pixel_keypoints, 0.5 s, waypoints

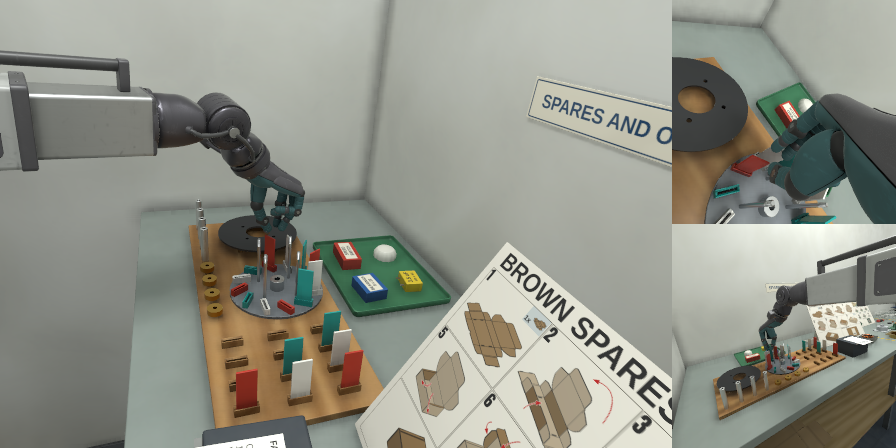R -114 0 819, -10 90 43, 75 -21 63, 10, tips 15 35 122, 23 60 122, 6 60 123, -8 31 79, -18 32 70. Base. Camera 1335, 9 -90 -43

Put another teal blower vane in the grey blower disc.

R458417419444516433462518416t500500500i500500500m500500500r500500500l500501500
